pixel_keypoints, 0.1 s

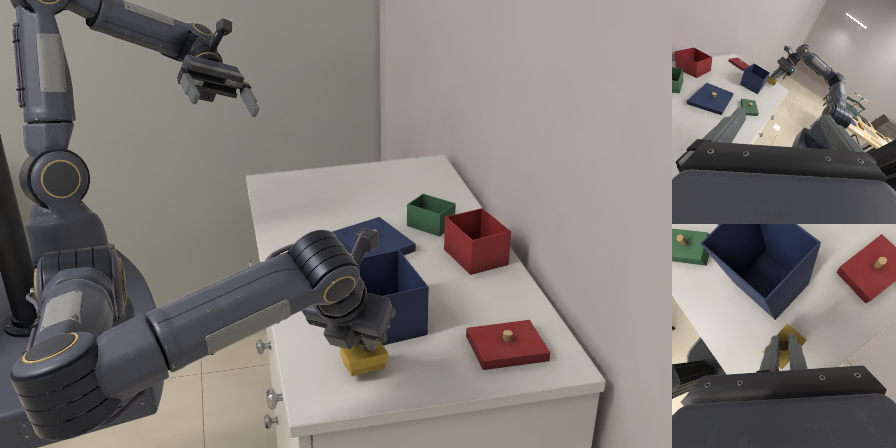R 40 163 1146, 25 50 83, 91 18 -38, 12. L -205 -223 1490, 36 63 -69, -83 -12 -55, 110. Base. Camera 757, -4 -87 -48

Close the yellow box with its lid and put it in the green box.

R505567486522624484534628487 L372270500356308500420328500 B500500500
